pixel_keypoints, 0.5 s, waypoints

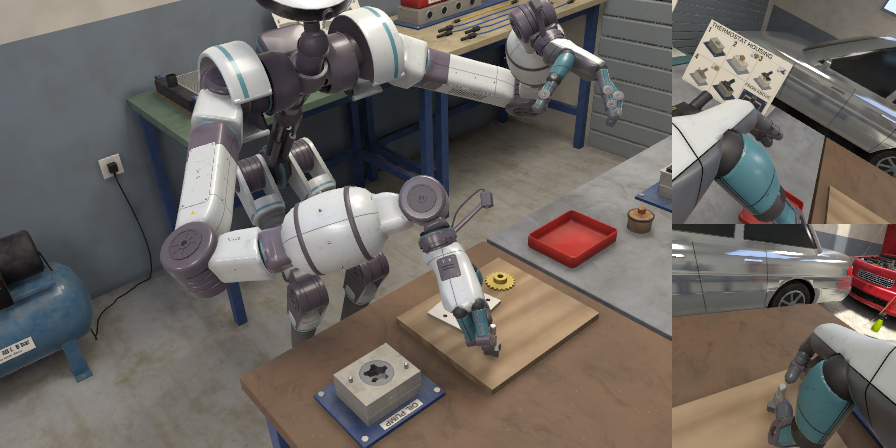R 259 188 1078, 46 79 40, -14 51 -85, 16, tips 24 33 133, 26 83 135, 9 55 93. L 486 -233 1287, -25 93 -28, -95 -18 25, 119, tips 21 13 152, 30 -130 154, 6 -130 154. Camera 810, -11 -84 -53

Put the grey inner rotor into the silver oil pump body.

R629598508654668506656686510t500501500i501496500m500499500 L745253500
